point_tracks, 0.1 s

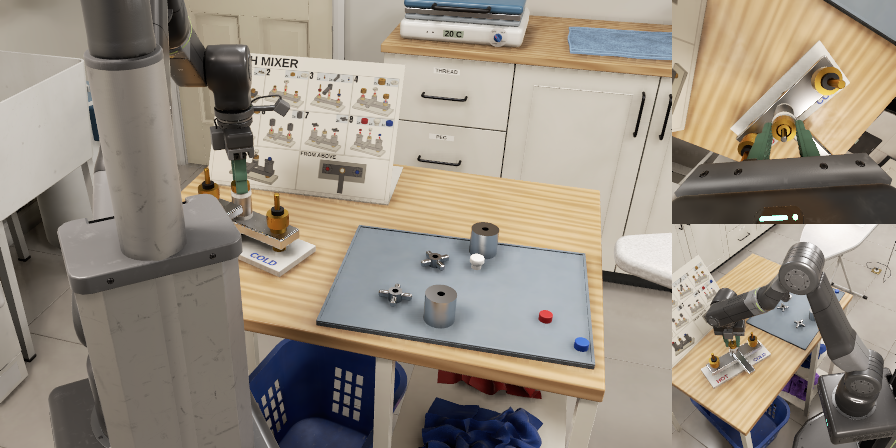R -181 -79 1329, 1 86 51, 27 49 -83, 32. Base. Camera 737, 0 -86 -51
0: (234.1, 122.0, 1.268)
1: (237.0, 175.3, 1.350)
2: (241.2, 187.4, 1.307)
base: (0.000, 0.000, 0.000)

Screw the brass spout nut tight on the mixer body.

0: (234.2, 121.9, 1.267)
1: (243.1, 175.8, 1.348)
2: (235.2, 186.7, 1.309)
